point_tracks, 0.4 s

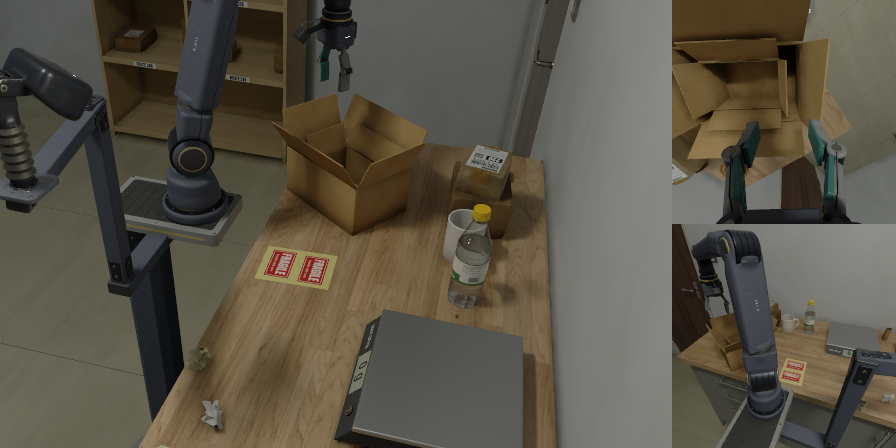R -5 -320 1456, -5 81 58, -65 -47 60, 57. Camera 856, 5 -81 -58
0: (335.3, 26.2, 1.387)
1: (344.0, 85.3, 1.433)
2: (321.6, 73.6, 1.479)

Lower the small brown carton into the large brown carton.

0: (336.0, 17.5, 1.377)
1: (345.0, 77.5, 1.422)
2: (321.6, 65.7, 1.470)
